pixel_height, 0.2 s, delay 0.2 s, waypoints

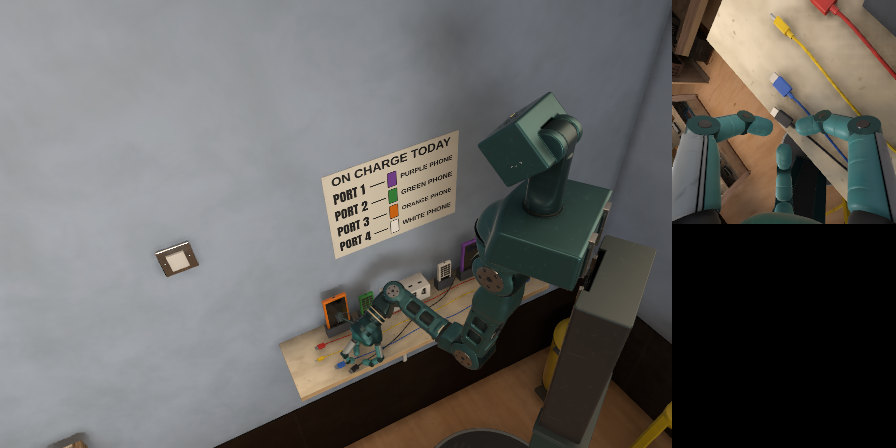R -93 1254 829, -35 91 -24, 74 42 53, 30, tips 0 -23 136, 20 12 137, -20 12 137. Base. Camera 1285, -8 65 76, 99 12 0

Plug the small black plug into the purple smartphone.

R354367007500499500501t500500500i500500500m500500500
